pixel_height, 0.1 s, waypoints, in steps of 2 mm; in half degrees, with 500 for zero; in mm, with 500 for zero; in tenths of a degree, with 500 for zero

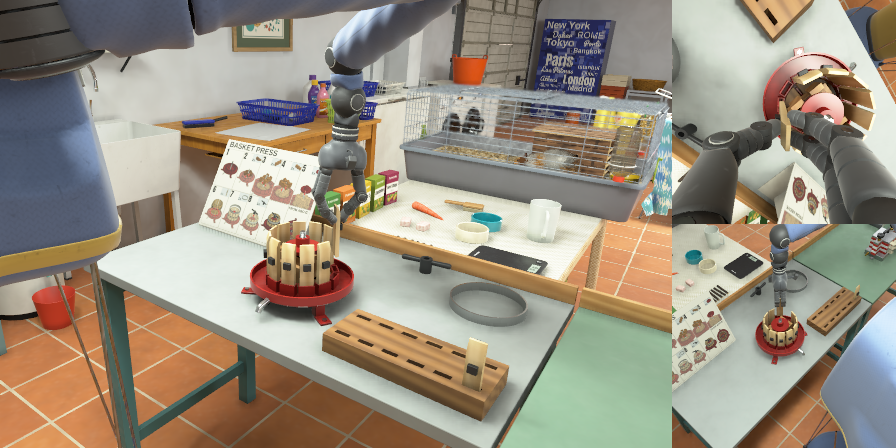R 18 402 1171, -5 100 -2, -98 -6 -18, 4, tips 0 -13 176, 15 13 178, -15 13 177. Base. Camera 1415, 1 34 94, 100 -4 0

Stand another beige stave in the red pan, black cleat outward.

R336220498501501500496t500527486i500479491m500480491 B500500500
